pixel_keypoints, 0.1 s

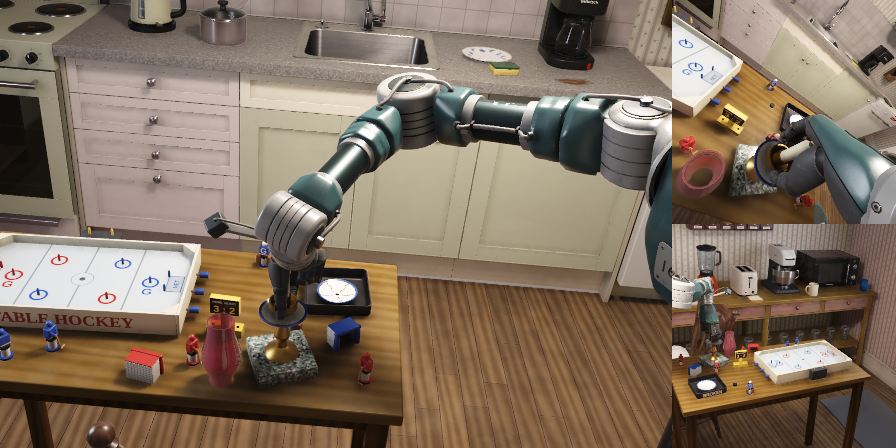R -79 117 1069, -10 86 50, 12 -49 86, 35, tips 15 21 124, 24 72 125, 6 71 125, -10 43 56, -22 41 51. Camera 770, 7 -86 -50

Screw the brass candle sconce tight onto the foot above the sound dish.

R453514500441624508455606493t505539485i498480494m499481492r500500500l500500500
